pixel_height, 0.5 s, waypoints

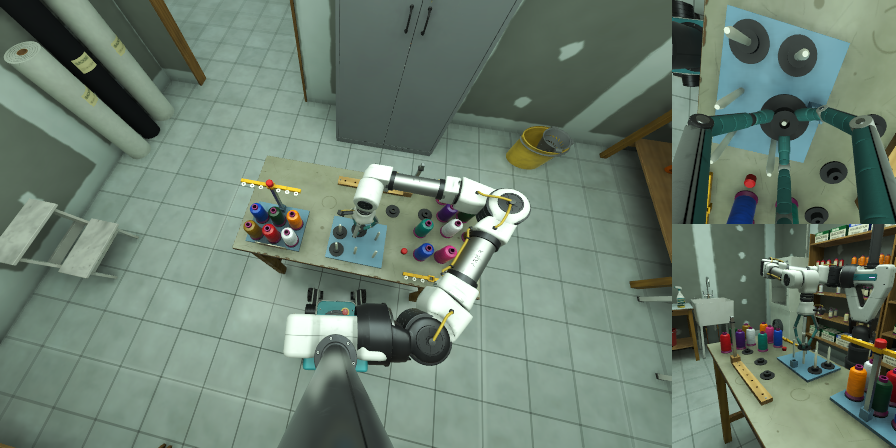R 95 919 333, 0 100 0, 45 0 89, 26, tips 0 -19 198, 18 10 199, -16 10 199. Base. Camera 1032, 0 93 36, 100 0 0

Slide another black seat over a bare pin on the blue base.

R357233036501500500485t500509498i488491495m511492495 B500500500
